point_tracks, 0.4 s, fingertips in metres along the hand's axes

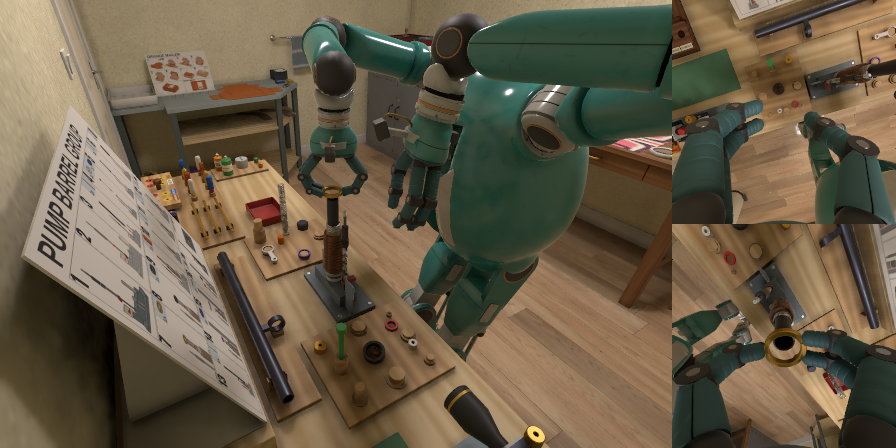R -7 -60 740, -2 84 54, -100 -3 1, 35, tips 0 -26 129, 12 25 130, -12 25 130. L 100 -23 558, -24 84 49, -15 -53 84, 45, tips 0 31 146, 12 -31 146, -12 -31 147. Base. Camera 617, -1 -84 -54
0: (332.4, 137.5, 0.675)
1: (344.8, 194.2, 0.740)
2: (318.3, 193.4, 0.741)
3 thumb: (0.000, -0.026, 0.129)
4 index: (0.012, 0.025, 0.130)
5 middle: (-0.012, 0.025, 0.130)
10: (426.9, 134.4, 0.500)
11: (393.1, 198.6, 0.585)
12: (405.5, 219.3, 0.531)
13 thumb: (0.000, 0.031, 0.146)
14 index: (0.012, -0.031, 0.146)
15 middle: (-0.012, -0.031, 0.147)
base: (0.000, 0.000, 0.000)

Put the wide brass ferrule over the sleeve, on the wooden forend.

0: (332.4, 139.9, 0.678)
1: (341.2, 196.1, 0.742)
2: (322.0, 195.6, 0.743)
3 thumb: (0.000, -0.016, 0.125)
4 index: (0.012, 0.017, 0.127)
5 middle: (-0.012, 0.016, 0.127)
10: (427.0, 134.7, 0.500)
11: (393.2, 198.9, 0.585)
12: (405.7, 219.5, 0.531)
15 middle: (-0.012, -0.030, 0.147)
